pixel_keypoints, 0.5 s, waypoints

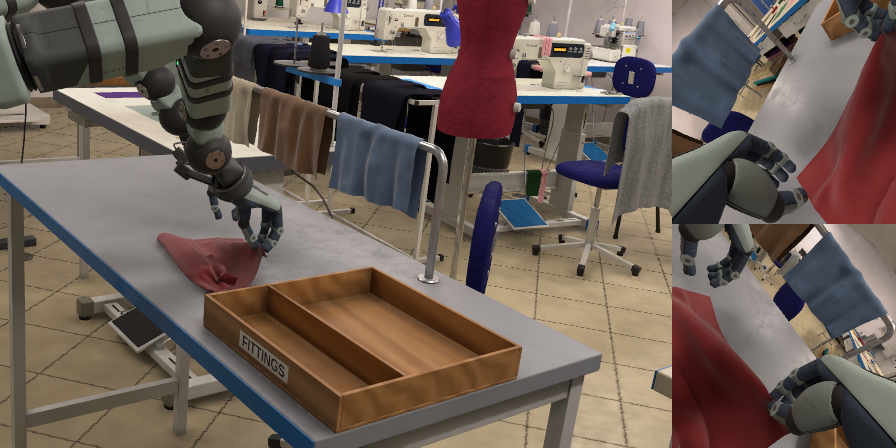R -131 32 1431, -3 94 35, 78 -20 60, 0, tips 13 37 103, 18 47 104, 3 46 104, -11 43 102. L -201 -18 1606, -10 95 29, -97 -3 -23, 18, tips 12 -24 104, 18 -54 105, 3 -54 105, -11 -55 102. Base. Camera 1354, 9 -95 -30

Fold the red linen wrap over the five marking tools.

R410416491408522493420517495t501507497i500495498m500498499r500500500 L407390500387482501417485499t500510500i500489500m500489500r500489500 B500500500
